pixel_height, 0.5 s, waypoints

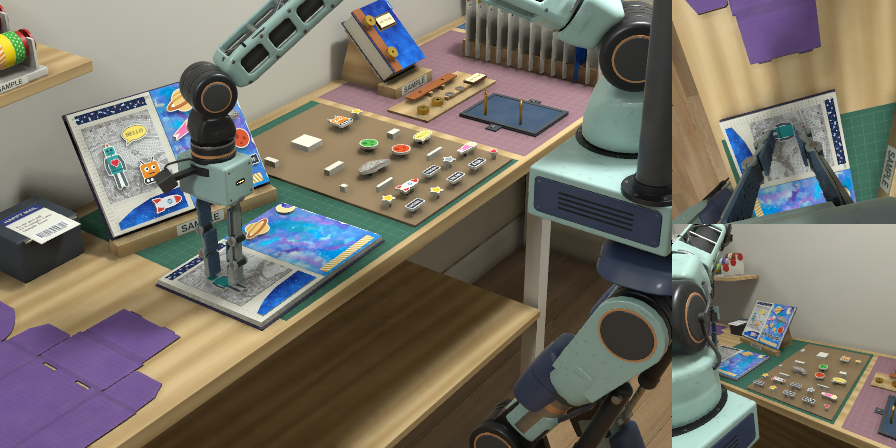R -207 869 1433, -2 100 -3, -79 1 61, 35. Base. Camera 917, -2 49 87, 100 4 0

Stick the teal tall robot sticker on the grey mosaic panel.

R223271038503500498500 B500500500
